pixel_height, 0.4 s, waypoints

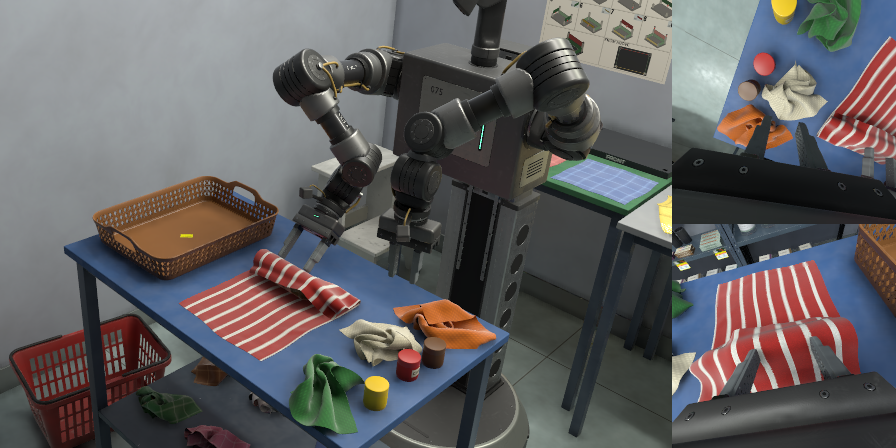R -32 882 1491, -49 69 -53, -73 0 68, 70. L 184 766 1266, 0 100 1, -88 -1 47, 34. Base. Camera 947, 3 47 88, 100 -7 0

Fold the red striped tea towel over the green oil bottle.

R291261064496500503500 L402272181 B500500500
